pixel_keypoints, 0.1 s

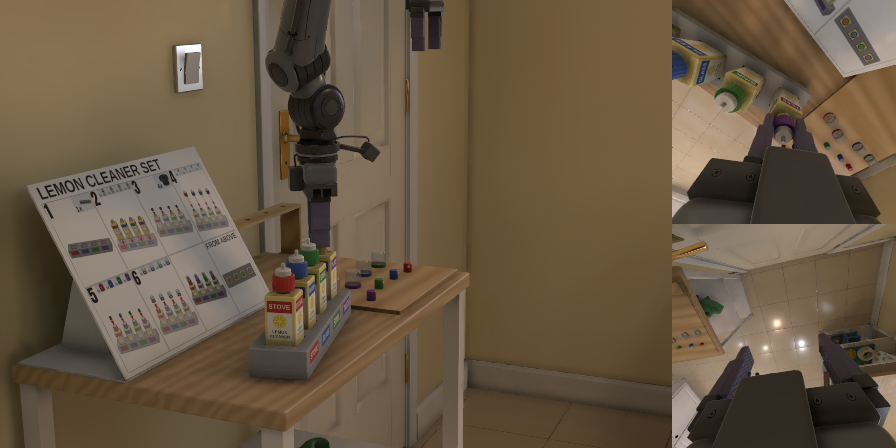R 204 -404 2334, 1 98 21, 43 -20 88, 94. L -27 20 1647, 2 98 21, -14 -21 97, 30. Base. Camera 505, -1 -98 -21

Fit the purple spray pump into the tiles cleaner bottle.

R589152500 L482409500485516495480523506 B500500500
